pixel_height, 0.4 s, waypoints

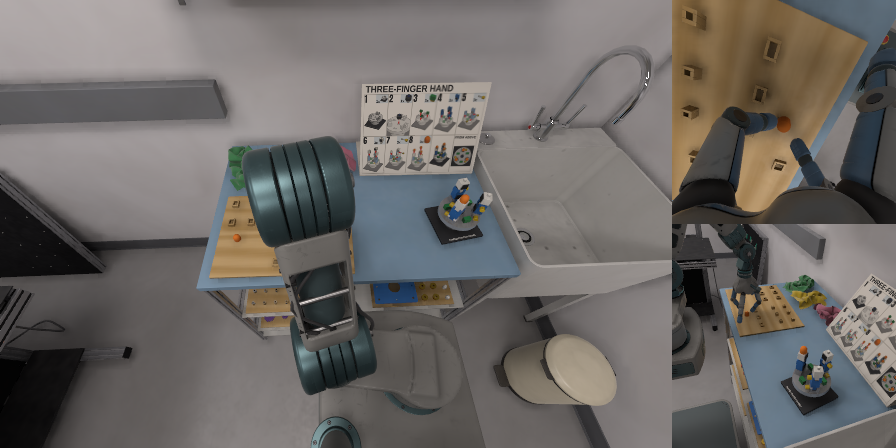R -89 681 363, 1 100 1, -39 1 -92, 32, tips 0 -25 158, 124 0 138, 0 26 157, -124 0 138. Base. Head -2 57. Camera 730, 0 83 55, 100 0 0

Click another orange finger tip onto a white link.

R305251027499500500500i500500500m500500500r500500499 B500500500 E499499
